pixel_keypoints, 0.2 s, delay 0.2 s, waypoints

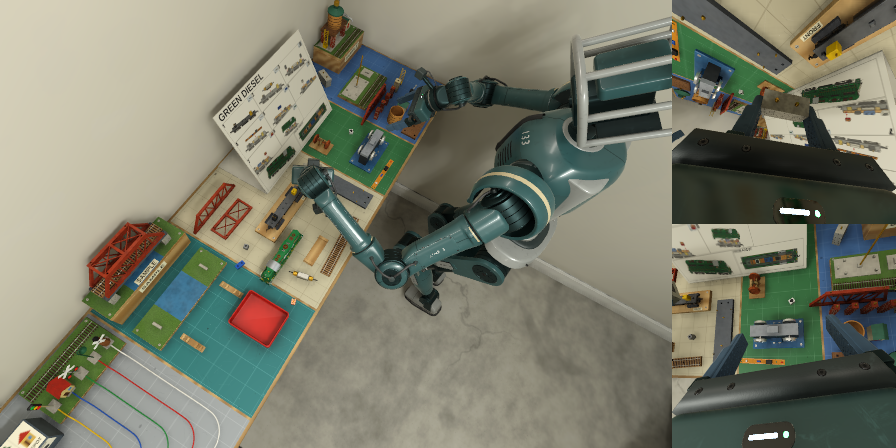R 187 -342 1148, -69 8 72, 35 -83 43, 110. L -69 -158 1092, -7 -28 96, -99 -6 -9, 55. Base. Camera 1057, 11 -42 -90

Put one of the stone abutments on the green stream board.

R592316500553357500564313500 L476429500465418500487420500 B576569548
